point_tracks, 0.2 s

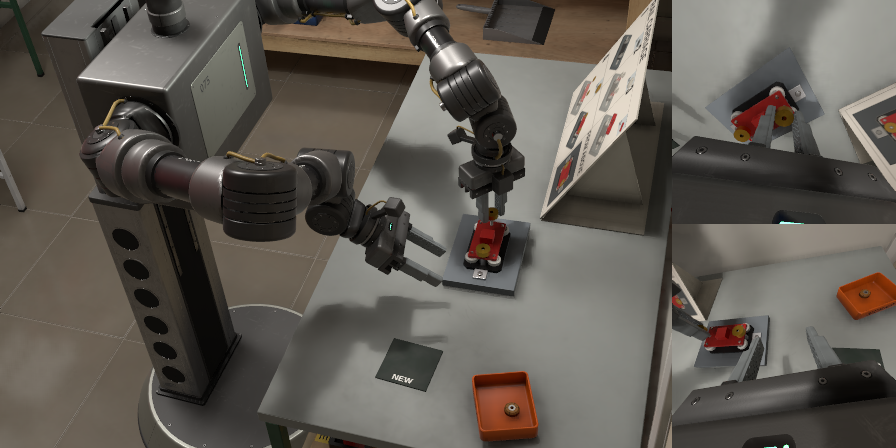R 168 68 1595, 85 46 24, -17 68 -71, 60. L 286 -23 1735, 11 73 68, 89 -38 27, 25. Base. Camera 1268, -10 -73 -68
0: (375.0, 230.5, 1.566)
1: (437.0, 246.7, 1.624)
2: (432.8, 280.5, 1.566)
10: (491.2, 159.8, 1.654)
11: (501.3, 205.9, 1.741)
12: (480.8, 215.1, 1.729)
base: (0.000, 0.000, 0.000)

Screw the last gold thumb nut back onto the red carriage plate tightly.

0: (375.0, 230.4, 1.566)
1: (437.0, 246.7, 1.624)
2: (432.7, 280.5, 1.566)
10: (491.3, 161.7, 1.656)
11: (500.6, 208.0, 1.743)
12: (481.6, 216.5, 1.732)
